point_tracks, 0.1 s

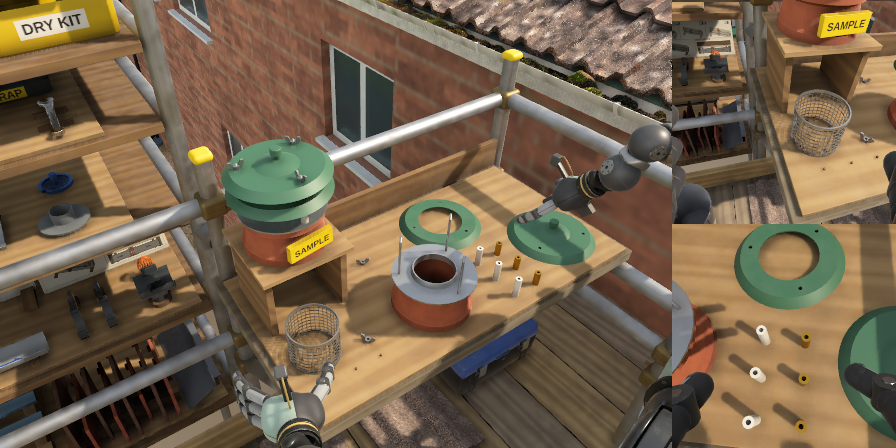R 488 -37 1286, -39 29 87, 76 -43 48, 85, tips 0 -56 145, 23 102 129, 0 47 147, -23 102 129. L -84 257 873, -21 -24 95, 97 -18 17, 126, tips 0 76 145, 23 -74 147, 0 -74 147, -23 -74 147. Base. Camera 1052, -4 -77 -63
0: (575.3, 190.8, 1.181)
1: (523.5, 217.0, 1.261)
2: (548.6, 198.7, 1.312)
3: (0.000, -0.056, 0.145)
4: (0.023, 0.102, 0.129)
5: (0.000, 0.047, 0.147)
6: (-0.023, 0.102, 0.129)
10: (294.0, 422.9, 0.759)
11: (326.8, 368.9, 0.885)
12: (239.3, 389.7, 0.860)
13: (0.000, 0.076, 0.145)
14: (0.023, -0.074, 0.147)
15: (0.000, -0.074, 0.147)
16: (-0.023, -0.074, 0.147)
base: (0.000, 0.000, 0.000)

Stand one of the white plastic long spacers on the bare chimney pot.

0: (573.0, 199.0, 1.182)
1: (524.2, 222.4, 1.269)
2: (546.0, 207.5, 1.309)
3: (0.000, -0.047, 0.145)
5: (0.000, 0.035, 0.147)
10: (293.9, 423.1, 0.759)
11: (326.8, 368.9, 0.885)
12: (239.3, 389.8, 0.860)
